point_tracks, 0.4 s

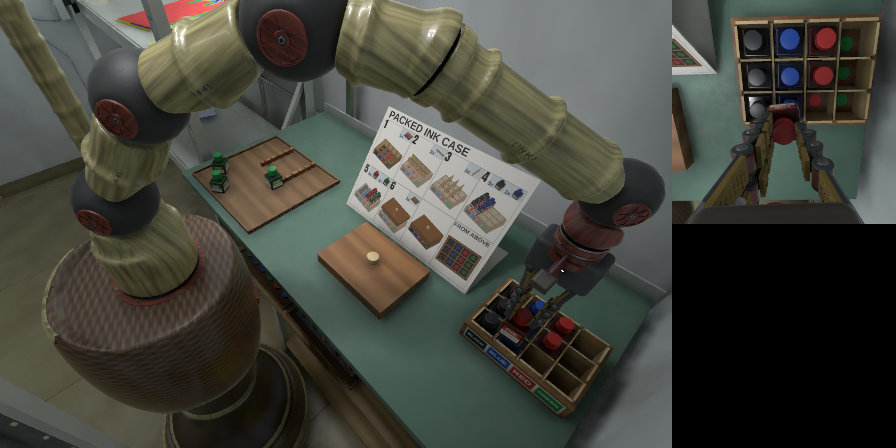R 337 155 616, 0 69 72, 66 54 -52, 25. Base. Camera 715, -2 -70 -72
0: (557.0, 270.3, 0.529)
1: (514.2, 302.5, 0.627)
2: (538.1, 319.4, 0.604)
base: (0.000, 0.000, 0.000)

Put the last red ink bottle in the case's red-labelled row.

0: (596.9, 294.3, 0.501)
1: (549.5, 326.6, 0.596)
2: (570.2, 341.3, 0.577)
